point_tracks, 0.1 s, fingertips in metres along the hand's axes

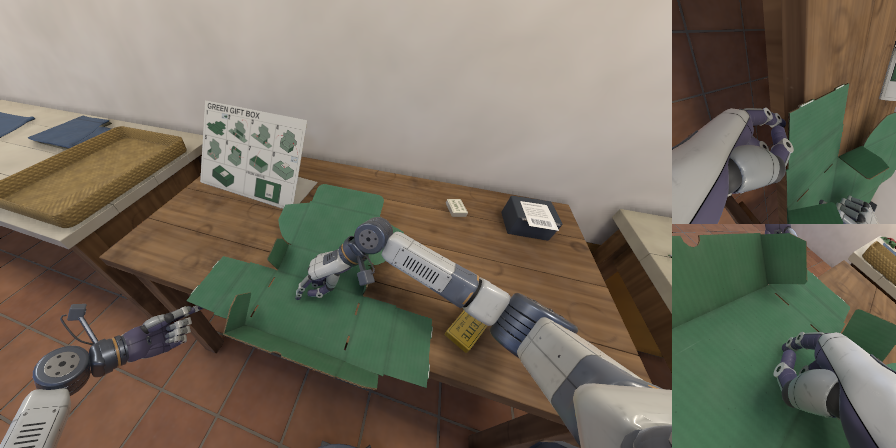R -33 181 667, -5 80 60, -100 -7 1, 0, tips 33 78 94, 29 110 121, 6 40 64, -10 37 59, -22 38 55. L -335 212 613, 91 -35 22, 15 -24 -96, 0, tips 32 -78 94, 28 -110 121, 6 -41 64, -10 -37 59, -22 -37 55. Base. Head -7 45. Camera 603, 0 -71 -70
0: (323.5, 259.9, 0.595)
1: (326.1, 293.4, 0.667)
2: (318.4, 292.8, 0.667)
3 thumb: (0.033, 0.078, 0.094)
4 index: (0.029, 0.110, 0.121)
5 middle: (0.006, 0.040, 0.064)
6 ring: (-0.010, 0.037, 0.059)
7 little: (-0.022, 0.038, 0.055)
10: (139.2, 334.8, 0.586)
11: (192.3, 312.9, 0.603)
12: (195.5, 312.1, 0.622)
13 thumb: (0.032, -0.078, 0.094)
14 index: (0.028, -0.110, 0.121)
15 middle: (0.006, -0.041, 0.064)
16 ring: (-0.010, -0.037, 0.059)
17 little: (-0.022, -0.037, 0.055)
base: (0.000, 0.000, 0.000)
head: (-0.125, 0.781)

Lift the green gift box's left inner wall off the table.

0: (322.4, 264.8, 0.605)
1: (328.5, 297.4, 0.676)
2: (320.9, 297.1, 0.677)
4 index: (0.026, 0.085, 0.126)
10: (139.8, 334.8, 0.587)
11: (192.7, 312.6, 0.605)
12: (195.9, 311.9, 0.624)
16 ring: (-0.010, -0.038, 0.059)
17 little: (-0.021, -0.037, 0.055)
